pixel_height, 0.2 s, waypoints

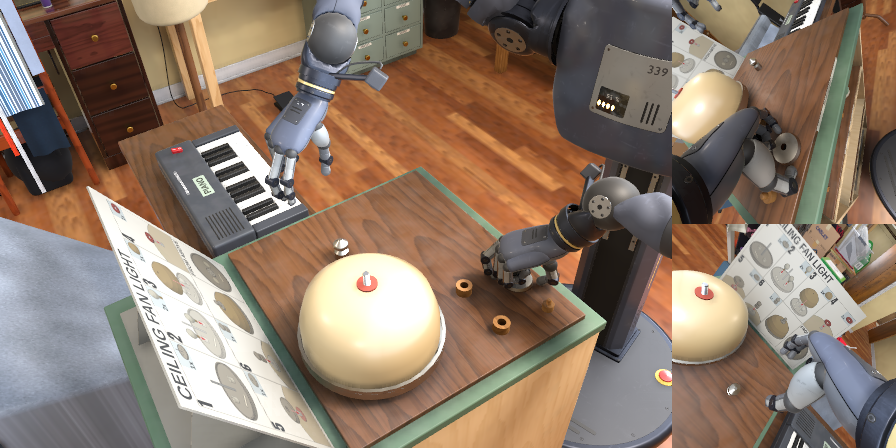R -103 593 751, 0 100 0, -69 0 -73, 70, tips 15 4 124, 24 89 126, 6 89 125, -10 40 66, -21 39 59. L 227 762 666, 0 100 0, 96 0 -27, 38, tips 15 -11 113, 15 -83 114, 6 -44 74, -10 -40 66, -21 -39 59. Camera 778, -6 67 74, 100 9 0

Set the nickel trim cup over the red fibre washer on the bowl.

R305181185500500500501t500500500i500499500m500500500r500500500l499500500 L516281010500500500492t501494494i501506494m500500500r500500500l500500500
